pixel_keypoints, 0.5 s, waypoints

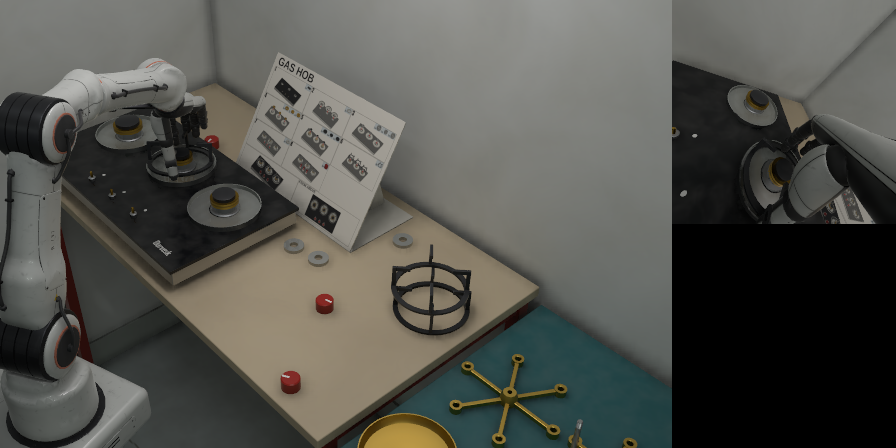R -363 -162 1983, 3 77 64, -4 -64 77, 130, tips 20 -5 178, 29 128 181, 6 165 172, -17 144 172, -40 141 149. Base. Camera 1187, 0 -79 -61

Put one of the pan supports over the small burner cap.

R332332500338424508343368498t499514502i500500500m501482503r500500500l500502499 B500500500
